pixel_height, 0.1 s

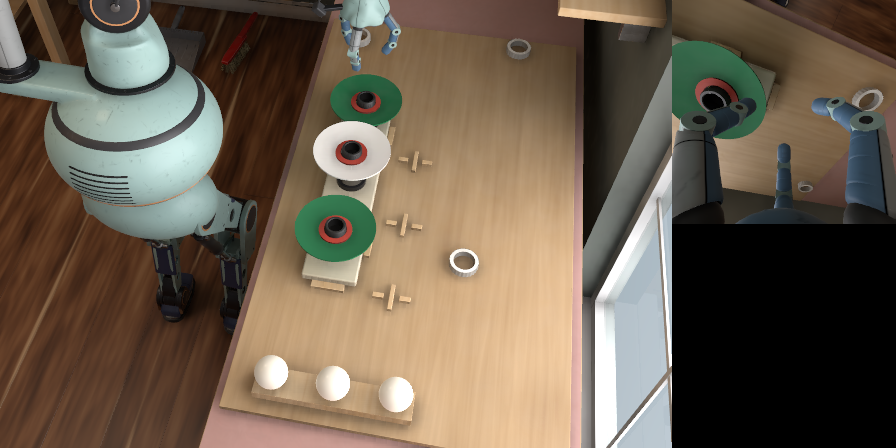R 49 1054 1197, 1 100 0, 37 0 93, 72, tips 0 -44 147, 38 22 146, -38 22 146. Base. Camera 1187, -1 81 59, 100 1 0

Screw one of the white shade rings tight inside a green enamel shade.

R362039112501478500501t500500500i500500500m500500500
